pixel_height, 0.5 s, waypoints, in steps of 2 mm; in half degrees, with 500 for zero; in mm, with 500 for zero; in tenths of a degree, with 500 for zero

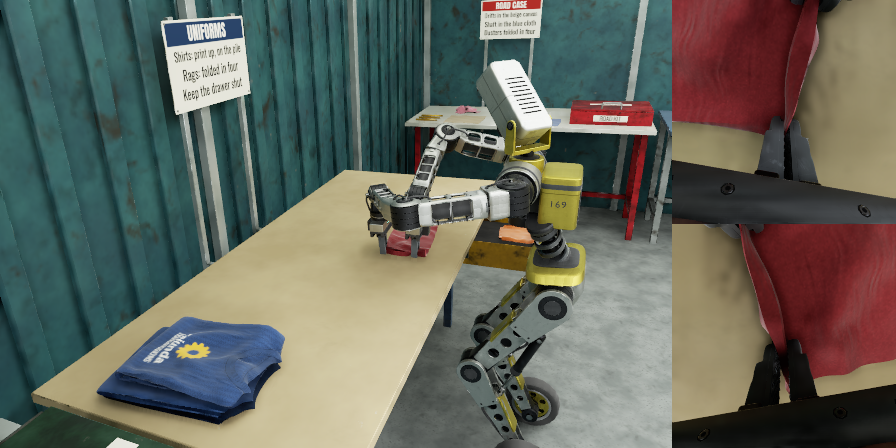R 228 786 1662, -3 100 6, 37 -4 93, 10. L 124 787 1699, 6 100 2, -37 5 -93, 3. Base. Camera 1620, -2 37 93, 100 5 0

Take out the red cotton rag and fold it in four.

R420219462502501499496 L389216461499499499501 B500500500
